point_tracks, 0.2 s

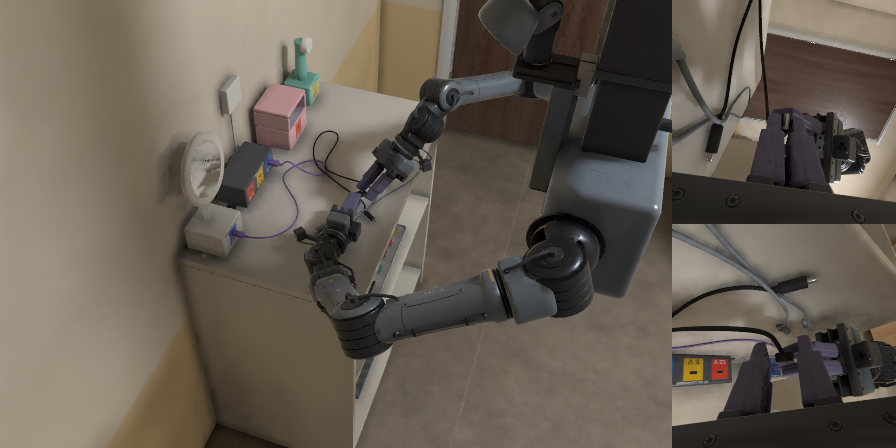R 74 -80 1825, -64 72 26, 47 64 -61, 27. L 43 -56 1809, 35 -68 64, -2 -69 -72, 8. Base. Camera 1345, -1 -69 -73
0: (399.2, 151.9, 1.794)
1: (361.0, 183.4, 1.839)
2: (370.7, 195.3, 1.811)
10: (335.4, 234.1, 1.732)
11: (353.1, 194.9, 1.799)
12: (353.1, 203.4, 1.820)
base: (0.000, 0.000, 0.000)

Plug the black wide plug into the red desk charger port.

0: (396.8, 154.2, 1.796)
1: (358.7, 185.6, 1.841)
2: (368.4, 197.6, 1.813)
10: (335.4, 233.9, 1.733)
11: (353.1, 195.9, 1.802)
12: (353.1, 201.9, 1.817)
